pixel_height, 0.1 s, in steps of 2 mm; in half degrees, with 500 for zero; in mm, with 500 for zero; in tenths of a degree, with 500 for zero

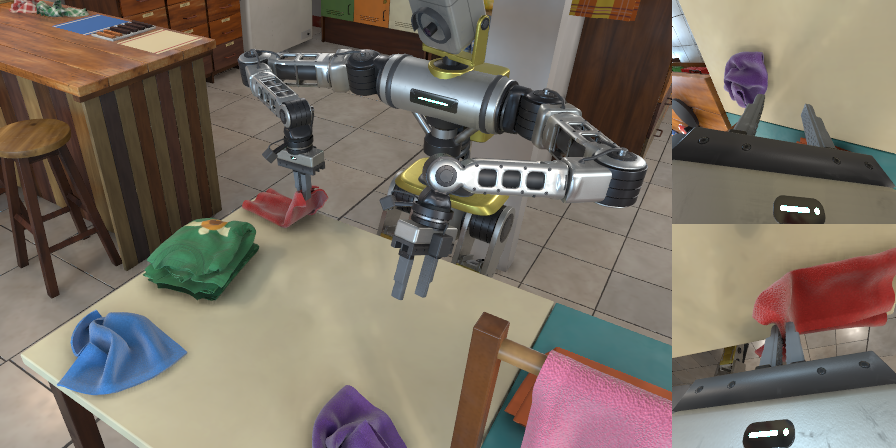R -75 735 1215, 7 100 -5, -80 8 60, 7. L 132 651 756, -22 91 -36, 73 40 56, 52. Base. Camera 1659, 0 56 83, 100 -1 0

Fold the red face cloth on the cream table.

R297189465495500495497 L410289504 B500500500
